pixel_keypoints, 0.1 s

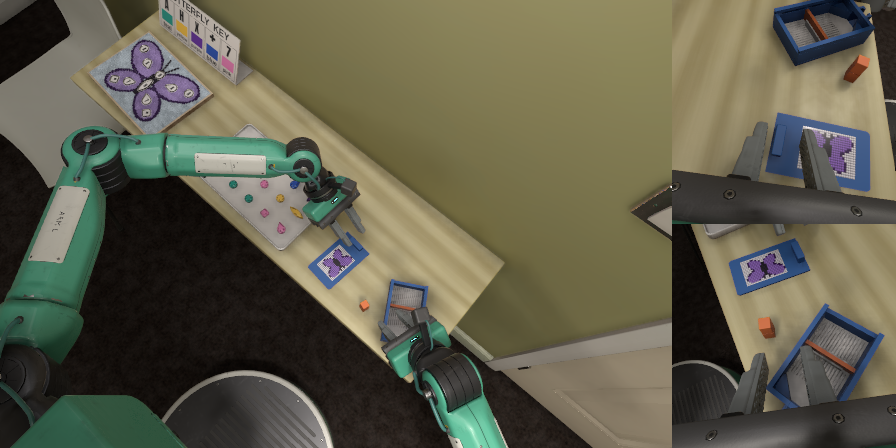R 112 194 912, -34 -26 90, 85 -49 18, 32. L 37 22 1003, 49 71 51, -70 66 -25, 32. Base. Camera 1006, 0 -35 -94

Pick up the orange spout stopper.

R565675515528639514550620514 L485444508503518507520495506 B500500500
